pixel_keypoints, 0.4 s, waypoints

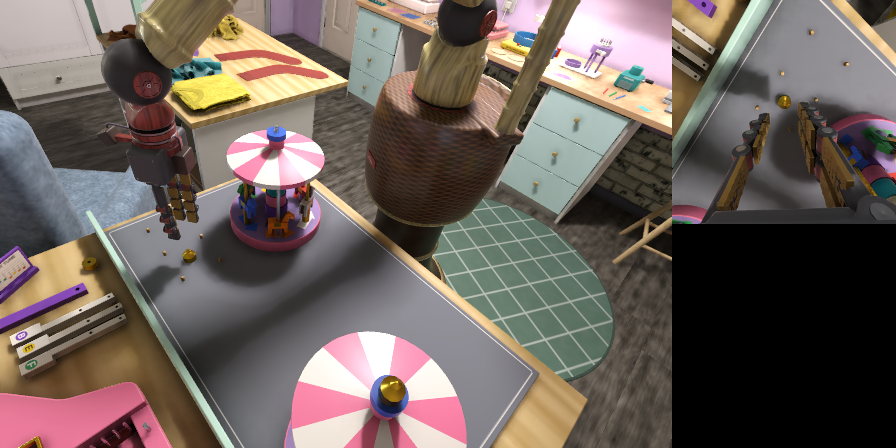R -294 -6 670, -11 70 70, 14 -69 71, 38. Camera 618, 12 -71 -70

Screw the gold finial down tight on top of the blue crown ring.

R336452559342538553354506550
